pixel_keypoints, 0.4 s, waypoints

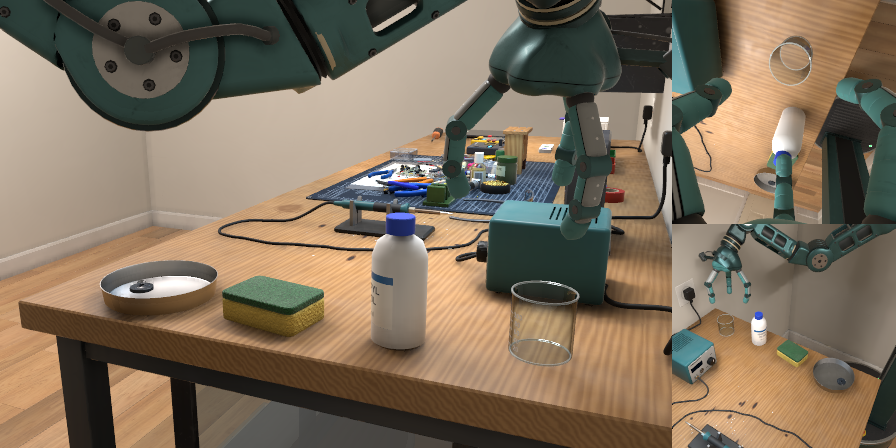R 171 -29 556, -2 89 45, -69 32 -65, 105, tips 0 -61 152, 53 30 153, -52 30 152. Camera 270, 0 -97 -25

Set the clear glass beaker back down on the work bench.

R706216488717401493643461485t500501500i500500500m500500500
